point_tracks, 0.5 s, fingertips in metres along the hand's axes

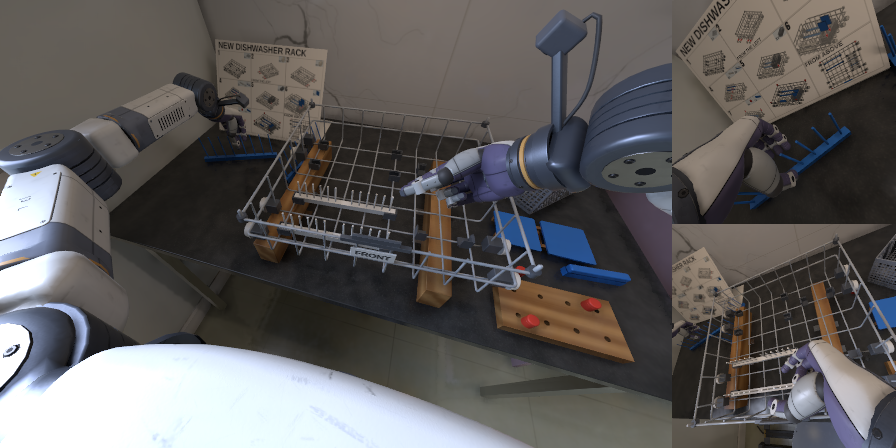R 121 -58 363, -82 28 50, 43 -28 86, 27, tips 16 18 125, 15 76 126, 7 43 74, -10 40 66, -21 39 60. L -320 -277 776, 0 62 78, -1 78 -62, 31, tips 15 -24 124, 22 -70 126, 4 -70 126, -12 -70 122, -27 -73 109. Base. Camera 509, 0 -62 -79
0: (502.6, 152.7, 0.303)
1: (409.8, 188.1, 0.343)
2: (414.2, 183.8, 0.383)
3 thumb: (0.016, 0.018, 0.125)
4 index: (0.015, 0.076, 0.126)
5 middle: (0.007, 0.043, 0.074)
6 ring: (-0.010, 0.040, 0.066)
7 little: (-0.021, 0.039, 0.060)
10: (225.9, 103.4, 0.682)
11: (237.2, 144.6, 0.760)
12: (241.3, 136.0, 0.792)
13 thumb: (0.015, -0.024, 0.124)
14 index: (0.022, -0.070, 0.126)
15 middle: (0.004, -0.070, 0.126)
16 ring: (-0.012, -0.070, 0.122)
17 little: (-0.027, -0.073, 0.109)
base: (0.000, 0.000, 0.000)

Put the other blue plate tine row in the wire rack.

0: (502.5, 152.7, 0.303)
1: (409.8, 188.2, 0.343)
2: (414.1, 183.8, 0.383)
3 thumb: (0.015, 0.018, 0.125)
4 index: (0.015, 0.077, 0.126)
10: (228.7, 110.1, 0.698)
11: (239.5, 149.7, 0.776)
12: (243.4, 141.1, 0.808)
13 thumb: (0.015, -0.024, 0.125)
14 index: (0.021, -0.069, 0.126)
16 ring: (-0.013, -0.070, 0.122)
17 little: (-0.028, -0.073, 0.110)
